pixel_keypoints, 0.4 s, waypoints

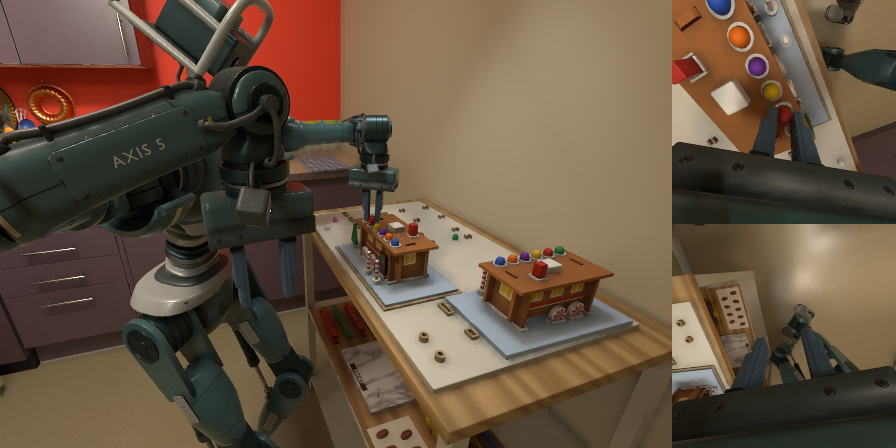R -81 78 399, 0 93 38, -91 16 -38, 40. L 90 -21 841, 1 92 38, -93 -13 33, 16. Base. Camera 446, 0 -92 -38

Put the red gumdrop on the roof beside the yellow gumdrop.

R421451500 L537418503529488501540491504 B500500500
